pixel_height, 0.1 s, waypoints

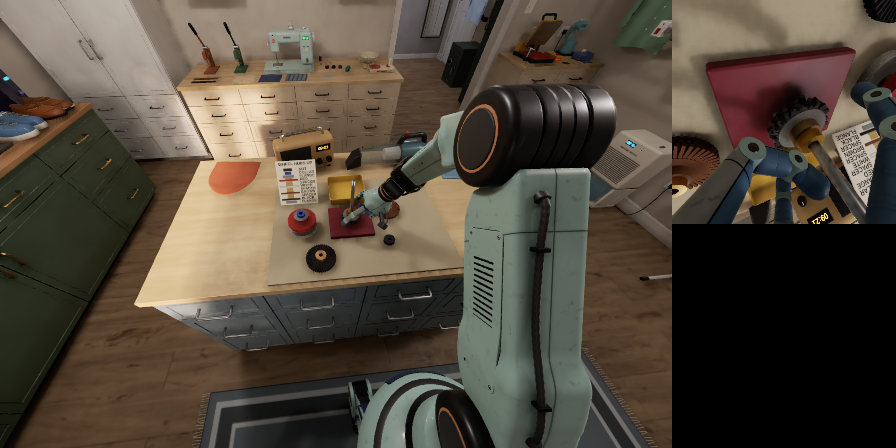R 86 597 519, -42 88 20, -80 -47 37, 101, tips 0 27 98, 65 37 147, -65 37 147. Base. Head -6 51. Camera 667, 0 78 63, 100 0 0

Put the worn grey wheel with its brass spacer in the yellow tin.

R358217058500500500501t500501502i501500500m500500500 B500500500 E499499
